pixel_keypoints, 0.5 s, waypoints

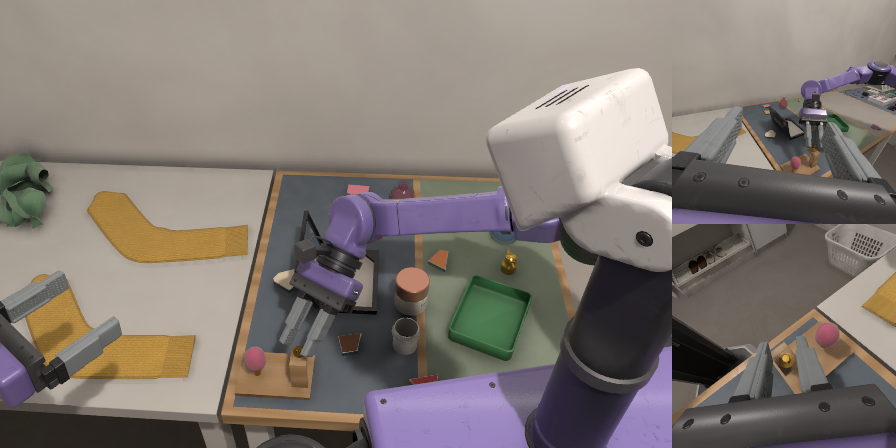R -56 180 946, -44 90 -3, -82 -38 43, 30. L -300 98 735, 63 -49 61, 77 47 -42, 94. Base. Camera 876, -1 -73 -69

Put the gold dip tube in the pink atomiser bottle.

R496570501467680508456672494 L151718500 B500500500
